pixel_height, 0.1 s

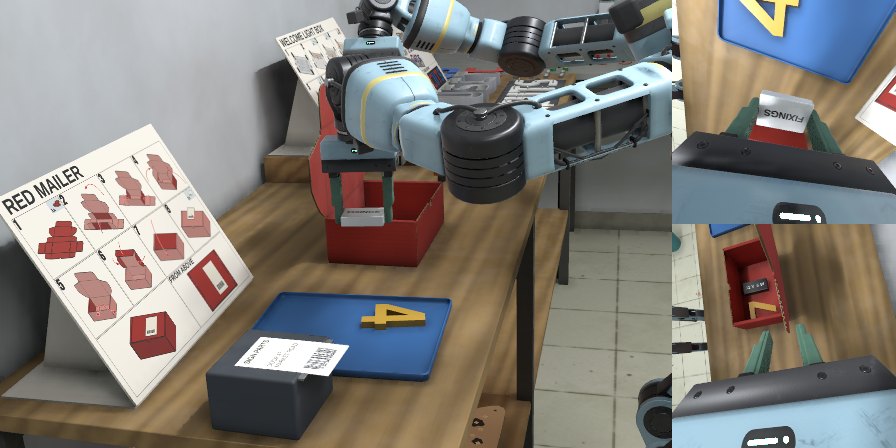R 43 315 1718, -15 82 -56, -96 1 28, 34. L 16 415 1293, 0 100 0, -99 0 16, 64. Base. Camera 541, -2 31 95, 100 6 0

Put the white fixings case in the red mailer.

R368097226 L372200128500510500485 B500500500
